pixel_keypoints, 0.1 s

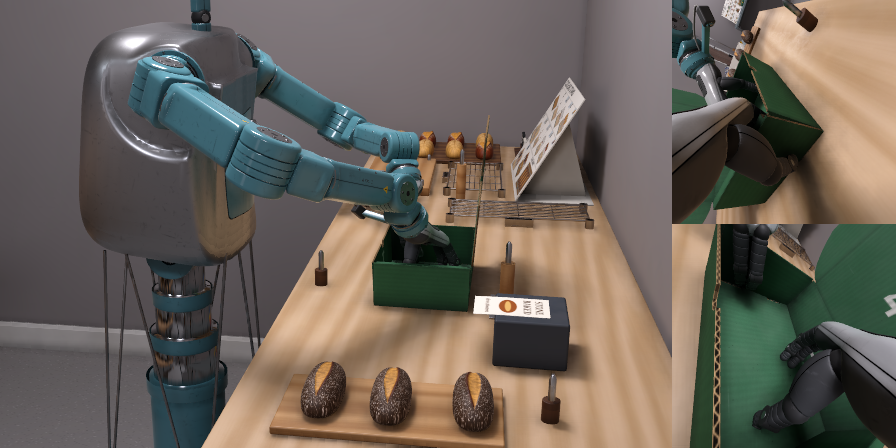R 168 111 1671, 1 96 29, 78 -19 60, 72, tips 15 0 124, 21 88 125, 4 86 125. L 160 54 1835, 31 93 21, 18 -27 95, 4, tips 15 -40 121, 20 -59 123, 5 -59 123. Base. Camera 593, 0 -96 -28

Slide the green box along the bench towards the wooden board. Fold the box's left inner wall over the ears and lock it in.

R589509502573609504602595499t501509501i500497500m500501501 L561458500578539499578543502t502484494i499512496m500510497 B500500500
